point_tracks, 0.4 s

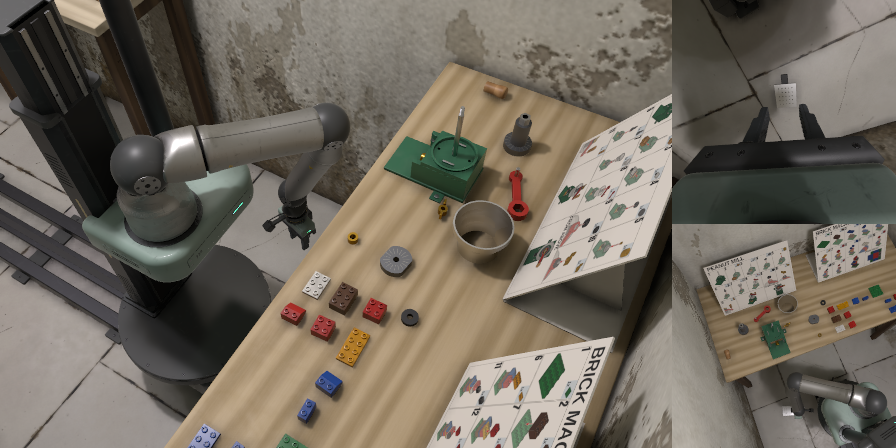R -106 46 1840, 3 58 82, -66 -60 45, 43. Camera 1765, -3 -58 -82
0: (295.1, 214.7, 1.742)
1: (305.3, 245.7, 1.825)
2: (291.7, 232.4, 1.854)

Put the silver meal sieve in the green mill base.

0: (296.1, 222.1, 1.770)
1: (306.2, 252.2, 1.854)
2: (292.8, 239.0, 1.882)
